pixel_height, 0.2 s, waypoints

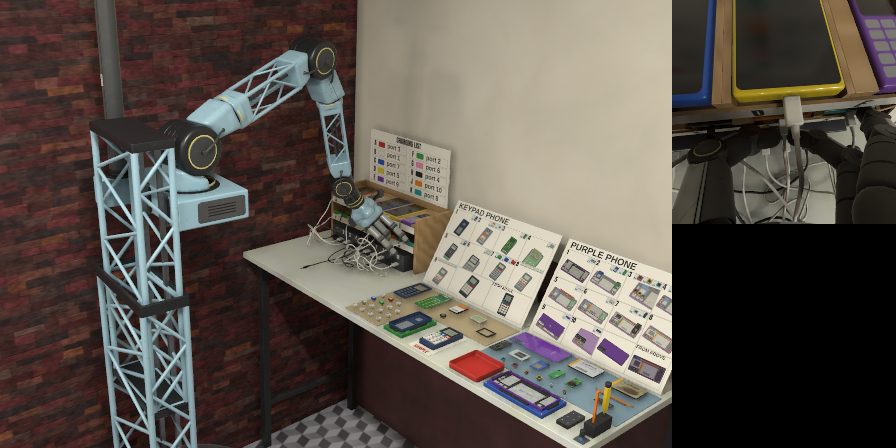R 181 965 2532, 55 79 26, 48 -4 -87, 6, tips 0 -16 158, 30 101 173, 0 14 160, -30 102 173. Camera 1063, 0 34 94, 100 -1 0

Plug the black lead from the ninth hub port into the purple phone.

R384236097500500500494t500506497i500495503m500491496r500496502
